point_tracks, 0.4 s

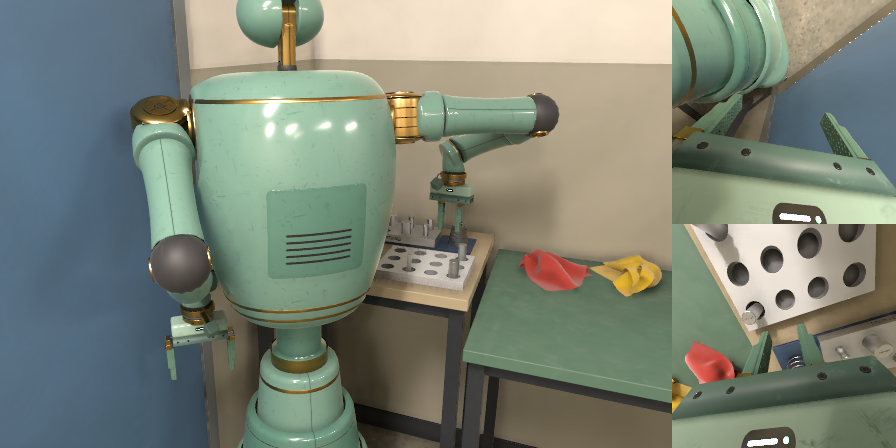R 314 6 1556, -2 96 28, -88 -15 45, 36. L -286 309 1208, 0 95 31, -95 10 -29, 110. Base. Camera 1448, 0 -95 -31
0: (451.7, 182.8, 1.523)
1: (458.3, 226.8, 1.544)
2: (438.5, 223.8, 1.569)
10: (197.5, 316.7, 1.171)
11: (170.5, 372.2, 1.189)
12: (232.3, 361.8, 1.227)
base: (0.000, 0.000, 0.000)

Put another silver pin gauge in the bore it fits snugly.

0: (465.3, 191.2, 1.478)
1: (472.7, 235.9, 1.503)
2: (452.2, 232.7, 1.528)
10: (197.4, 316.6, 1.171)
11: (170.4, 372.1, 1.189)
12: (232.2, 361.7, 1.227)
